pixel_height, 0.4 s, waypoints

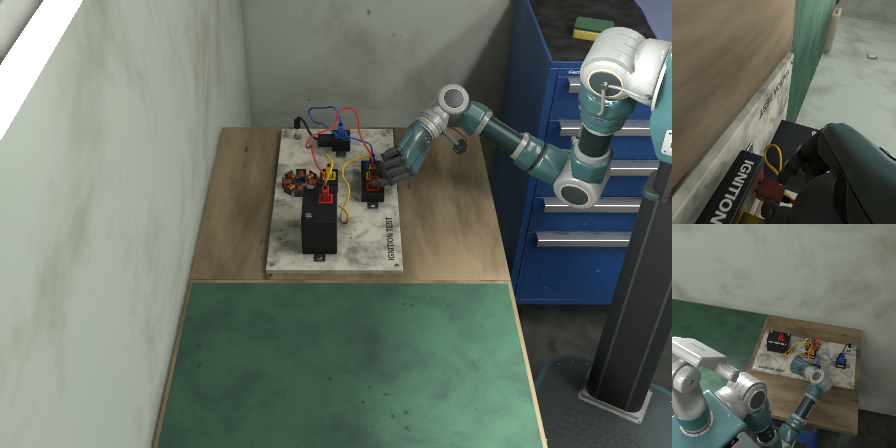R 79 1029 1376, -86 51 0, 0 1 -100, 10, tips 19 30 124, 15 65 125, 7 45 63, -10 43 55, -22 42 51. Base. Camera 1096, 0 65 76, 100 1 0

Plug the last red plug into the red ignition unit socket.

R374171079498498470502t499498499i500499500m500500501r500500500l501499501 B500500500
